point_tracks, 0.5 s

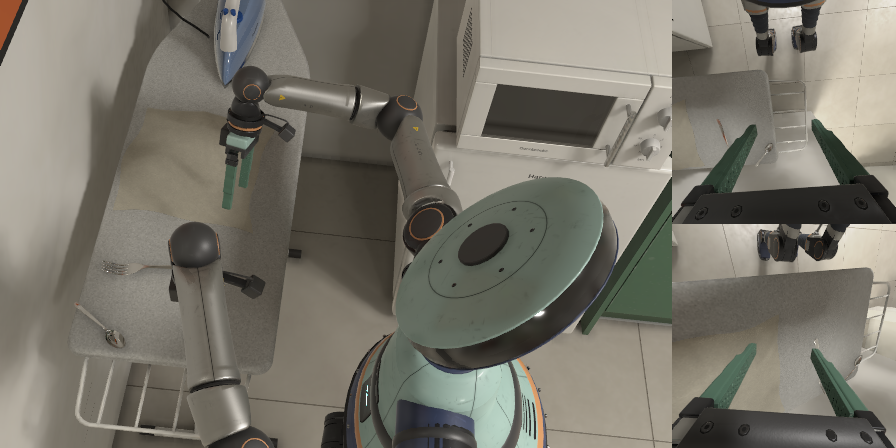R -195 -63 1672, -18 82 54, -25 49 -84, 80. L -204 159 1333, -7 56 82, -8 82 -57, 80. Camera 2326, 7 -56 -82
0: (242.3, 136.5, 1.608)
1: (243.5, 179.3, 1.714)
2: (225.5, 202.8, 1.631)
10: (198.4, 286.8, 1.235)
11: (197.7, 354.9, 1.305)
12: (208.5, 297.7, 1.362)

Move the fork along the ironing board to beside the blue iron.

0: (195.2, 177.7, 1.559)
1: (198.0, 211.6, 1.674)
2: (187.1, 244.9, 1.596)
10: (198.5, 286.8, 1.234)
11: (197.8, 355.0, 1.305)
12: (208.6, 297.7, 1.362)
